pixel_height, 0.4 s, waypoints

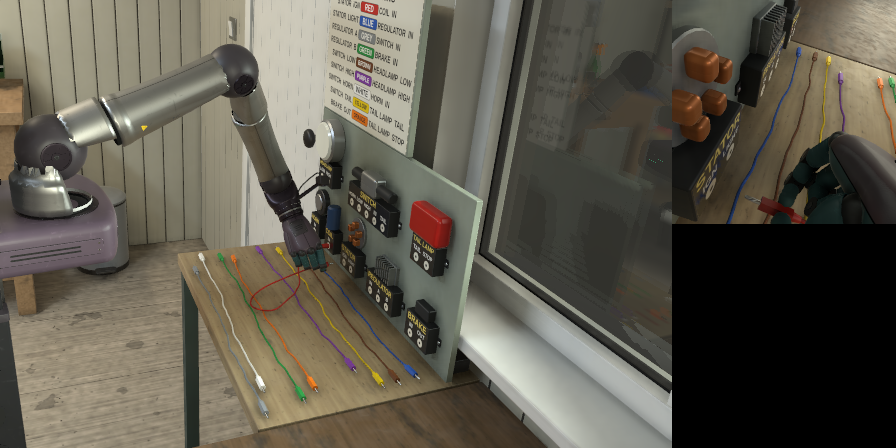R 15 696 1367, 34 93 15, 32 4 -95, 0, tips 18 34 106, 19 55 109, 7 45 63, -10 43 56, -22 42 51. Base. Camera 742, 3 39 92, 100 -7 0

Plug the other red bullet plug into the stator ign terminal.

R322268045500500500499t500504498i501494496m500500499r500500499l500500499 B500500500
